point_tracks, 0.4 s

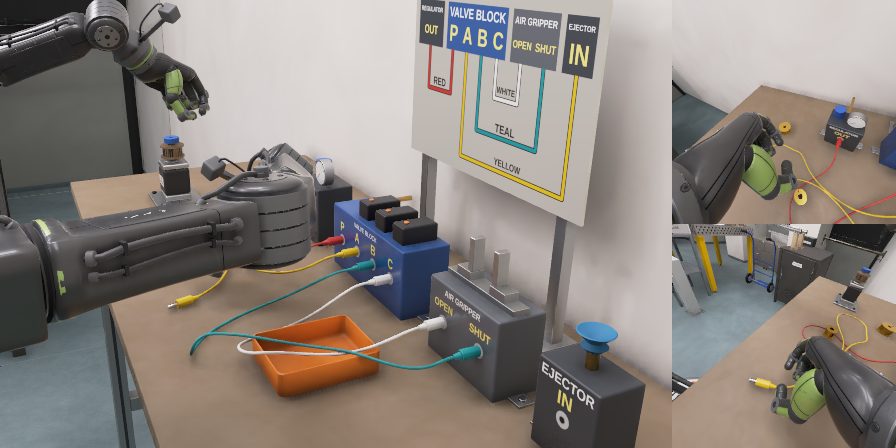R -211 75 1097, -34 94 9, -59 -28 76, 13, tips 17 27 106, 17 67 108, 7 43 74, -10 40 66, -21 39 60. L -242 -185 1262, 41 89 21, -28 34 -90, 13, tips 17 -27 106, 17 -67 107, 7 -44 74, -10 -40 66, -21 -39 60. Base. Camera 508, 0 -93 -36
0: (223.5, 198.8, 1.086)
1: (202.8, 275.5, 1.084)
2: (193.5, 268.4, 1.109)
3: (0.017, 0.027, 0.106)
4: (0.017, 0.067, 0.108)
5: (0.007, 0.043, 0.074)
6: (-0.010, 0.040, 0.066)
7: (-0.021, 0.039, 0.060)
10: (167.2, 55.5, 1.237)
11: (194.2, 120.8, 1.247)
12: (202.5, 116.9, 1.277)
13: (0.017, -0.027, 0.106)
14: (0.017, -0.067, 0.107)
15: (0.007, -0.044, 0.074)
16: (-0.010, -0.040, 0.066)
17: (-0.021, -0.039, 0.060)
base: (0.000, 0.000, 0.000)

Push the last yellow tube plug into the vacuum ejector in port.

0: (209.0, 221.1, 1.081)
1: (189.9, 298.8, 1.077)
2: (179.2, 291.6, 1.100)
4: (0.017, 0.067, 0.107)
10: (167.2, 55.2, 1.236)
11: (194.2, 120.5, 1.247)
12: (202.6, 116.6, 1.277)
13: (0.017, -0.027, 0.107)
14: (0.017, -0.067, 0.108)
15: (0.006, -0.044, 0.074)
17: (-0.021, -0.039, 0.059)
